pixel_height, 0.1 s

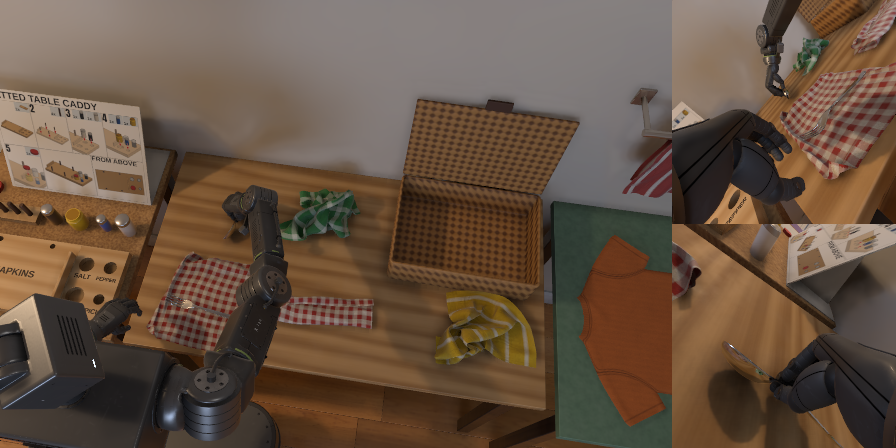R -272 1402 728, 0 100 1, -87 0 50, 0, tips 11 38 102, 17 40 105, 3 40 105, -11 38 102, -24 40 92. L -498 1344 414, 14 96 23, -52 27 -81, 29, tips 13 -18 104, 18 -60 105, 3 -60 106, -10 -60 103, -23 -62 92. Base. Camera 1420, 1 89 45, 100 -1 0

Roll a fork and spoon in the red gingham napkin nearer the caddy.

R234214048500500500500t505515492i499488495m501496498r500500500l499500500 L131319076500500500499t500500500i500500500m500500500r500500500l500500500 B500500500
